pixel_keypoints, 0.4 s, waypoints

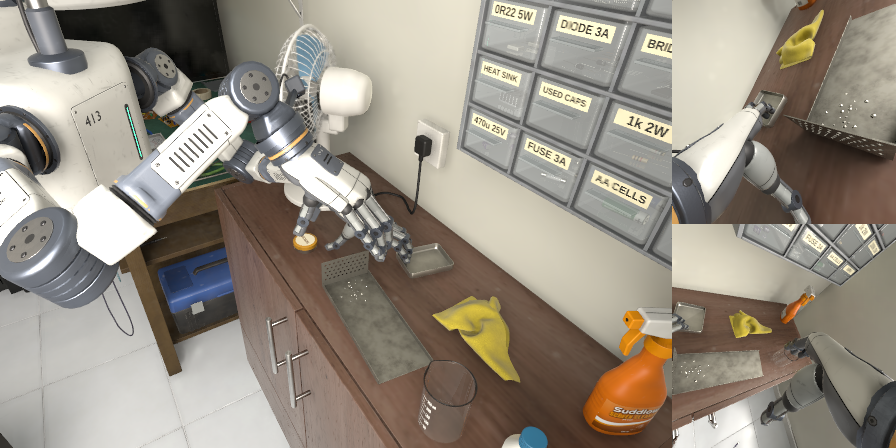R 6 15 610, 1 81 59, 96 15 -22, 96, tips 15 -12 123, 21 106 124, 4 106 125, -13 107 122, -28 104 102. L 67 70 946, 4 78 62, -97 -13 23, 96, tips 15 37 106, 21 -130 107, 4 -131 108, -13 -131 104, -30 -123 86. Camera 617, -1 -81 -59

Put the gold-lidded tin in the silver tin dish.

R504398500 L530475492504538492557549493t500488509i500513510m500513510r500513510l502512511
